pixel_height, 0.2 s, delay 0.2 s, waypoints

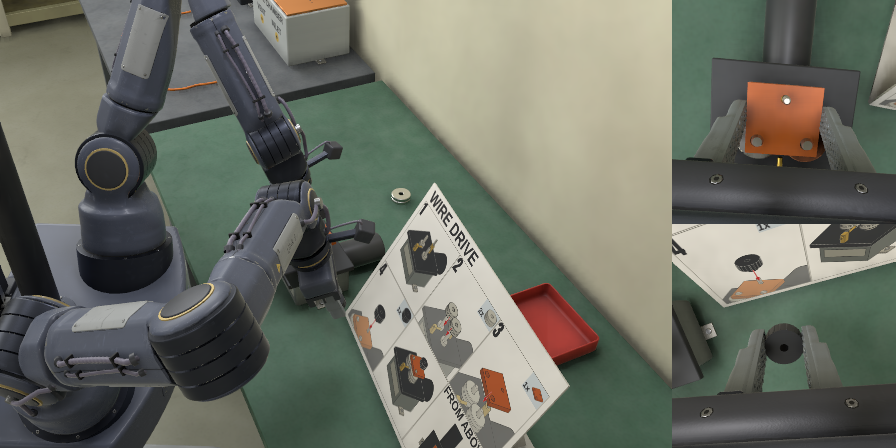R -4 858 812, 28 95 15, 13 11 -98, 28. L -41 912 1033, 27 95 12, 40 0 -92, 59. Base. Camera 1023, 0 65 76, 100 0 0

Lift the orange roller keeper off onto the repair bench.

R334300165500500501472 L314224126500500500490 B500500500
